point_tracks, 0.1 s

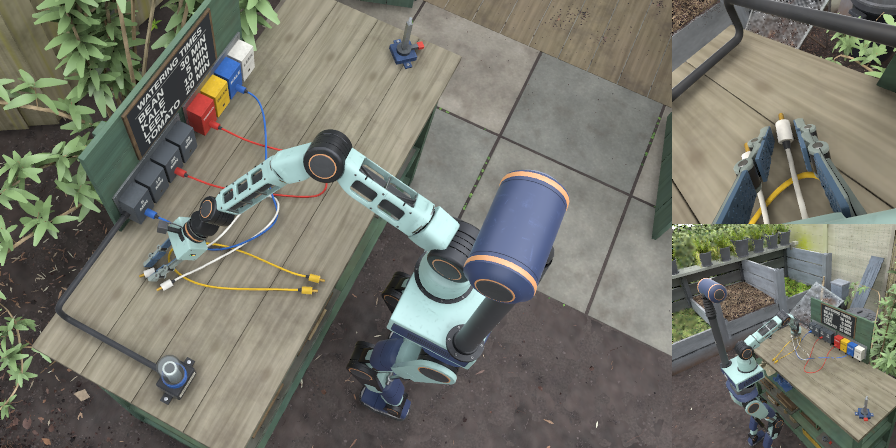R -481 118 1849, -68 53 50, -38 -85 37, 31. Base. Camera 1777, 6 -42 -90
0: (178.9, 244.2, 1.789)
1: (155.7, 276.1, 1.840)
2: (150.2, 259.1, 1.859)
base: (0.000, 0.000, 0.000)

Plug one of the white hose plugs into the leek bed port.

0: (179.0, 244.3, 1.789)
1: (154.1, 270.9, 1.845)
2: (151.9, 264.2, 1.853)
